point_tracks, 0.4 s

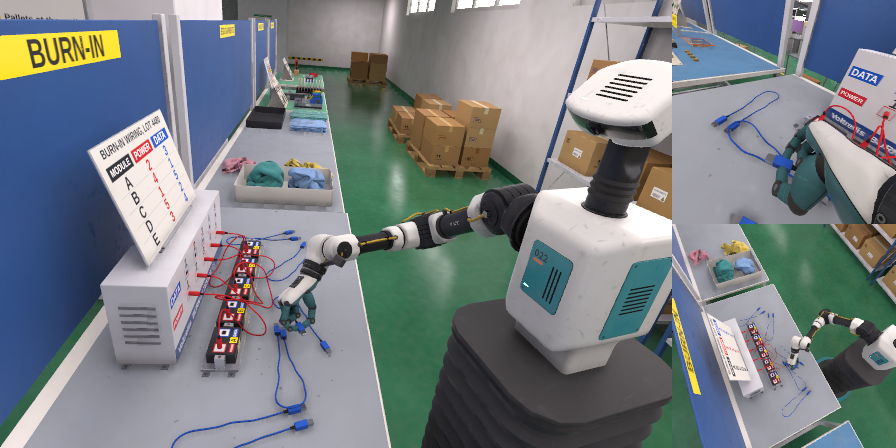R -92 269 1018, 10 99 3, -84 10 -53, 4, tips 18 33 107, 18 58 109, 7 45 62, -10 42 56, -22 41 51. Base. Camera 1619, 8 -89 -44
0: (293.3, 282.6, 1.015)
1: (302.4, 328.8, 1.024)
2: (294.0, 331.0, 1.011)
3: (0.018, 0.033, 0.107)
4: (0.018, 0.058, 0.109)
5: (0.007, 0.045, 0.062)
6: (-0.010, 0.042, 0.056)
7: (-0.022, 0.041, 0.051)
base: (0.000, 0.000, 0.000)

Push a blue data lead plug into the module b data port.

0: (287.4, 258.9, 0.994)
1: (286.1, 302.6, 1.031)
2: (280.6, 304.8, 1.015)
3: (0.018, 0.041, 0.103)
4: (0.020, 0.049, 0.104)
5: (0.007, 0.046, 0.062)
7: (-0.021, 0.041, 0.051)
